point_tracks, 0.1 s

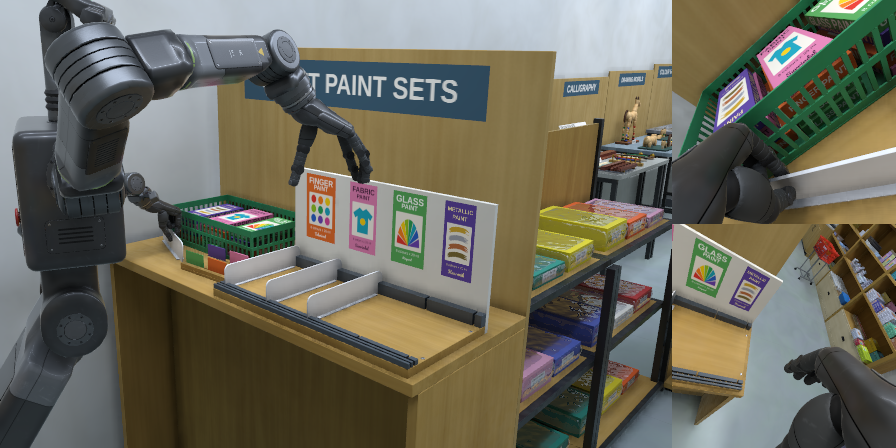R -16 -80 1089, -2 96 26, 91 -9 40, 96, tips 15 -12 123, 21 106 124, 4 106 125, -13 107 122, -28 104 102. L -508 41 1990, 6 94 33, -70 28 -66, 0, tips 13 -41 124, 17 -53 125, 6 -43 67, -10 -40 60, -21 -39 54. Base. Camera 613, 2 -97 -26
0: (326.8, 104.5, 1.057)
1: (293.8, 178.2, 1.066)
2: (356.5, 173.9, 1.112)
3: (0.015, -0.012, 0.123)
4: (0.021, 0.106, 0.124)
5: (0.004, 0.106, 0.125)
6: (-0.013, 0.107, 0.122)
7: (-0.028, 0.104, 0.102)
10: (165.7, 199.4, 1.950)
11: (168.8, 237.2, 1.984)
12: (174.3, 235.3, 1.997)
13: (0.013, -0.041, 0.124)
14: (0.017, -0.053, 0.125)
15: (0.006, -0.043, 0.067)
16: (-0.010, -0.040, 0.060)
17: (-0.021, -0.039, 0.054)
base: (0.000, 0.000, 0.000)

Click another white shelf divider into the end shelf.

0: (326.7, 104.4, 1.057)
1: (293.8, 178.2, 1.066)
2: (356.4, 173.8, 1.112)
10: (165.6, 197.3, 1.949)
11: (168.6, 235.1, 1.982)
12: (174.2, 233.2, 1.995)
13: (0.019, -0.063, 0.114)
14: (0.020, -0.033, 0.115)
15: (0.006, -0.043, 0.065)
16: (-0.010, -0.040, 0.058)
17: (-0.021, -0.040, 0.053)
